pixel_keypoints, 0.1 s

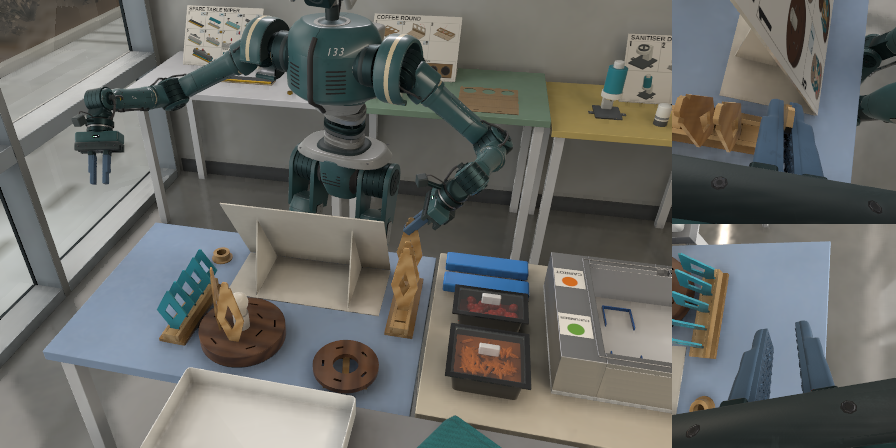R -603 -113 1519, 3 99 -10, -100 3 0, 21. L 182 10 1474, -61 54 58, 24 -58 78, 4. Base. Camera 1055, -2 -83 -56

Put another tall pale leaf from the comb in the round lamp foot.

R265364500 L608438494573475491571481495
